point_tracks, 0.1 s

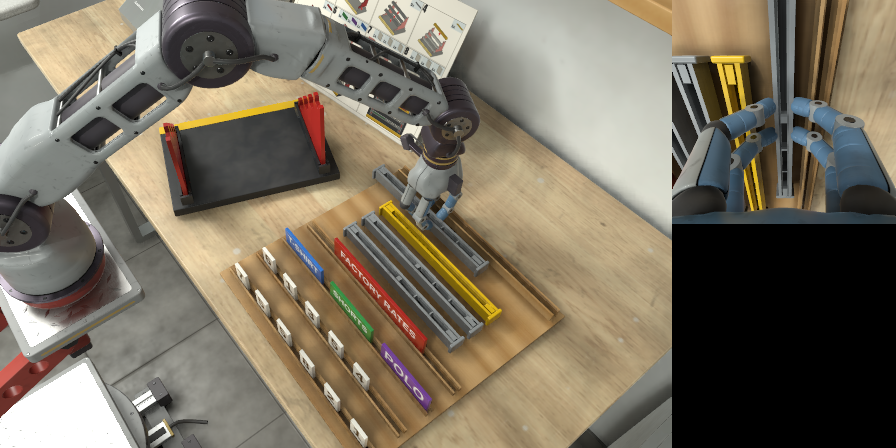R 171 -21 1094, -1 60 80, 80 -48 37, 14, tips 18 -15 146, 18 15 146, -18 15 146, -18 -15 145. Base. Camera 900, 0 -60 -80
0: (436.2, 168.3, 0.998)
1: (420.3, 216.1, 1.088)
2: (433.6, 207.5, 1.100)
3: (0.018, -0.015, 0.146)
4: (0.018, 0.015, 0.146)
5: (-0.018, 0.015, 0.146)
6: (-0.018, -0.015, 0.145)
base: (0.000, 0.000, 0.000)

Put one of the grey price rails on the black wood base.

0: (436.3, 168.2, 0.997)
1: (423.0, 214.2, 1.090)
2: (431.0, 209.0, 1.097)
3: (0.019, 0.007, 0.135)
4: (0.018, -0.018, 0.127)
5: (-0.018, -0.018, 0.127)
6: (-0.018, 0.016, 0.128)
